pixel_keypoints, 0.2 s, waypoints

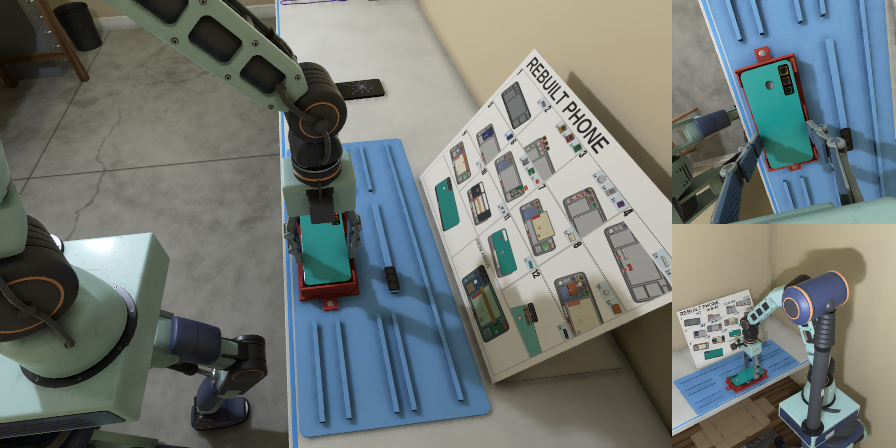R -19 41 654, 3 62 78, 99 -11 5, 75. Camera 578, -3 -63 -78

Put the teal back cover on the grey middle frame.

R483464502462541502515531502
